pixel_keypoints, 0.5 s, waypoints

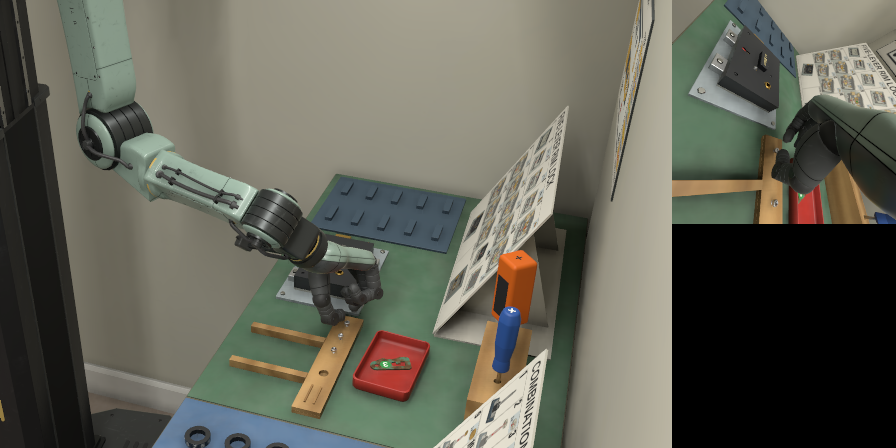R 23 152 1430, 20 92 35, 67 -39 63, 5, tips 23 39 128, 24 74 130, 8 52 90, -13 48 80. Base. Camera 899, 4 -86 -52

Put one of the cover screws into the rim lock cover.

R497550506508653507516644504t500501500i500500500m500500501r500500500 B500500500
